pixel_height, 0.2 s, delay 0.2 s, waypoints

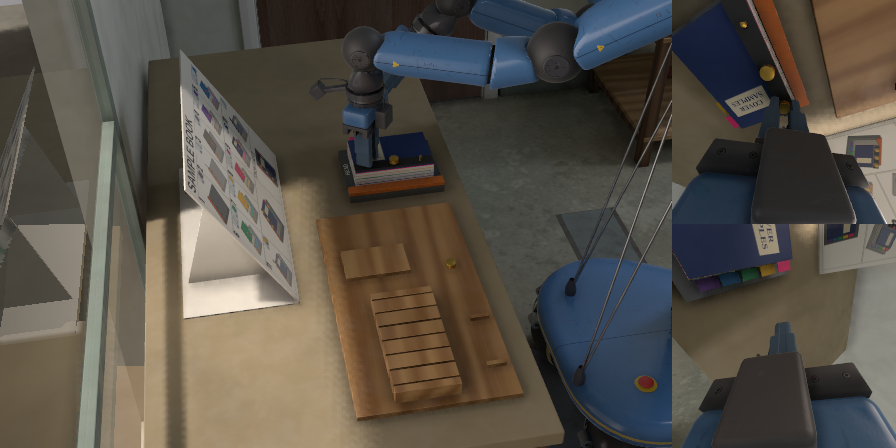R 46 1000 1603, -63 76 -15, -76 -64 -11, 0. L 9 1029 1420, 0 100 0, -44 0 -90, 16. Base. Camera 1109, -3 64 77, 100 5 0

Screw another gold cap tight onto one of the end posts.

R382088109500501500500 L366157075500500501484 B500500500
